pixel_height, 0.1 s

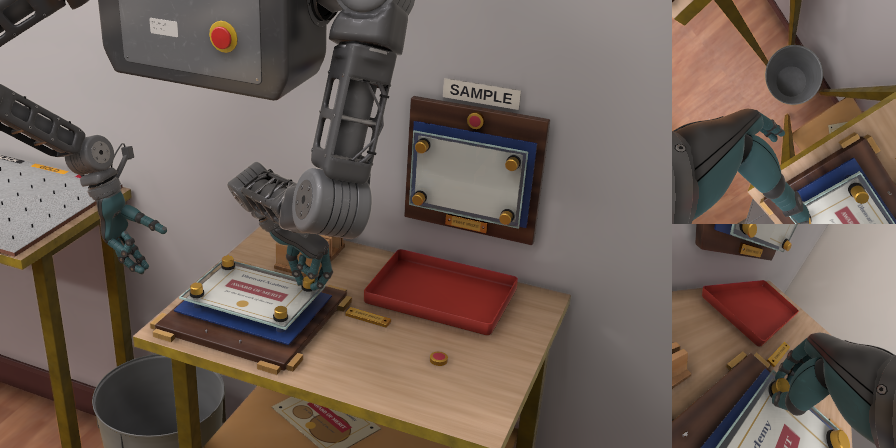R -41 952 1536, 0 100 -1, 96 0 -26, 15, tips 15 31 124, 24 61 125, 5 60 125, -10 43 55. L -361 931 1619, 78 50 -37, 45 -87 -21, 96, tips 15 12 123, 24 -106 124, 6 -106 125, -10 -41 66. Base. Camera 1025, 1 47 88, 100 -1 0

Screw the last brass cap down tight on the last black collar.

R308279073500500500486t502518494i498488496m500494497r500499501 L150247094t500500500i500500501m500500500r500500500 B500500500
